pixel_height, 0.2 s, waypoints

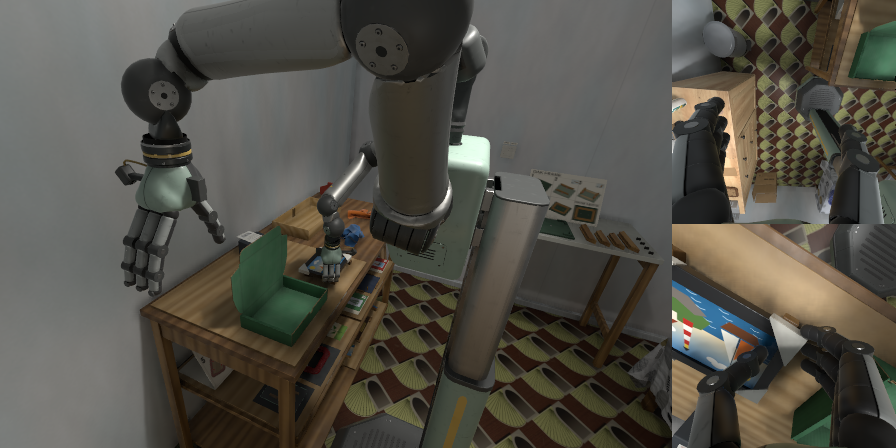R 15 740 1092, -3 98 19, 16 19 -97, 38, tips 0 -28 145, 23 27 147, 0 27 147, -23 27 146. L -217 276 439, 0 100 0, 40 0 92, 126, tips 0 76 145, 23 -74 147, 0 -74 147, -23 -74 147. Base. Camera 798, 3 43 90, 100 -6 0

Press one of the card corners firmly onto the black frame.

R328273058500500500499t500500500i500500500m500500500r500500500 L184254523500500500500 B500500500
